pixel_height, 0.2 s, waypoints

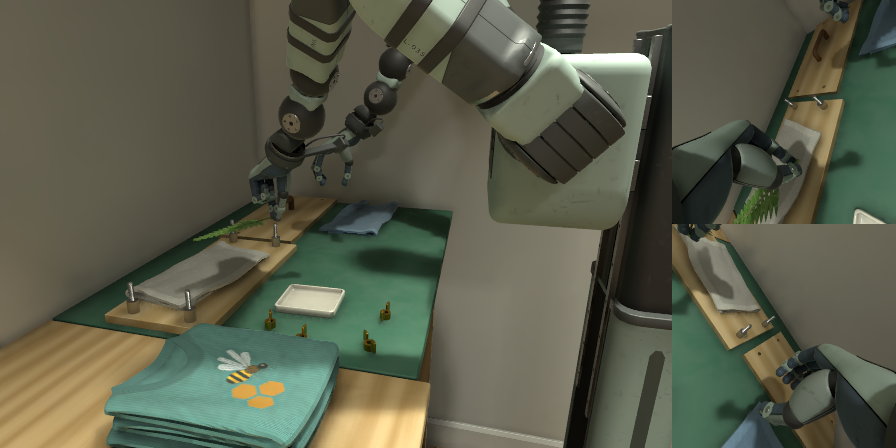R -7 238 1040, -1 100 1, -99 -1 13, 35, tips 12 15 104, 18 63 105, 3 63 105, -11 64 102. L -110 246 816, 0 100 0, 70 0 -72, 0, tips 13 -33 105, 14 -43 106, 5 -38 54, -8 -36 48. Base. Camera 378, 0 31 95, 100 1 0

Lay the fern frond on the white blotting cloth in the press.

R332180140500500500499t500500500i500500500m500500500r500500500 L263210133501484501500t501491497i501509497m500500500r500500500
